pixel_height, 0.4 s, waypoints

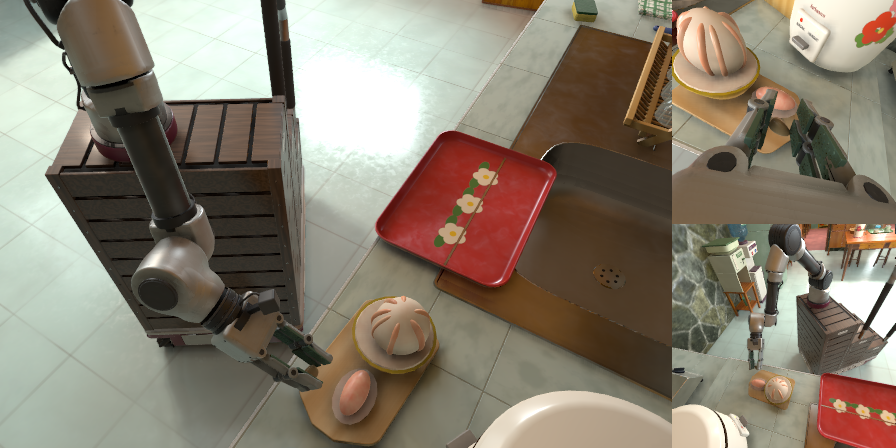R -43 703 302, 76 59 -28, -36 1 -93, 29. Camera 813, 0 77 64, 100 0 0

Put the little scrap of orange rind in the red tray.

R357284155499477501497
